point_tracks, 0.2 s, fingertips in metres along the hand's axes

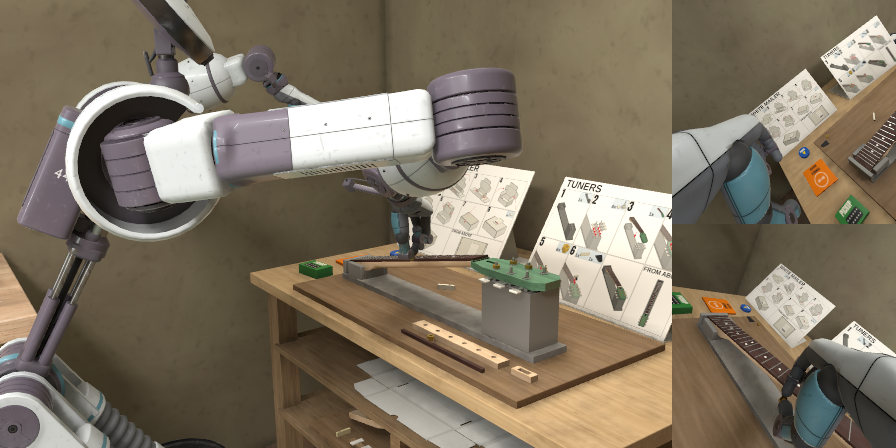R 170 71 1505, 9 96 28, 55 -28 79, 0, tips 24 42 133, 28 70 135, 9 55 81. L -74 -215 1881, 5 97 23, -94 12 -33, 42, tips 22 -16 147, 21 -101 148, 9 -55 93. Base. Camera 566, -4 -97 -23
0: (410.1, 202.5, 1.471)
1: (411.1, 257.2, 1.497)
2: (415.3, 254.3, 1.512)
3 thumb: (0.024, 0.042, 0.133)
4 index: (0.028, 0.070, 0.135)
5 middle: (0.009, 0.055, 0.081)
10: (305.4, 99.1, 1.854)
11: (297.1, 144.8, 1.871)
12: (318.6, 142.9, 1.891)
13 thumb: (0.022, -0.016, 0.147)
14 index: (0.021, -0.101, 0.148)
15 middle: (0.009, -0.055, 0.093)
base: (0.000, 0.000, 0.000)

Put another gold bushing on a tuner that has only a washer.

0: (429.4, 199.9, 1.430)
1: (429.7, 256.2, 1.456)
2: (432.7, 253.1, 1.473)
3 thumb: (0.025, 0.046, 0.132)
4 index: (0.028, 0.066, 0.134)
10: (305.4, 99.4, 1.854)
11: (297.0, 145.0, 1.871)
12: (318.5, 143.2, 1.892)
13 thumb: (0.021, -0.016, 0.147)
15 middle: (0.009, -0.055, 0.092)
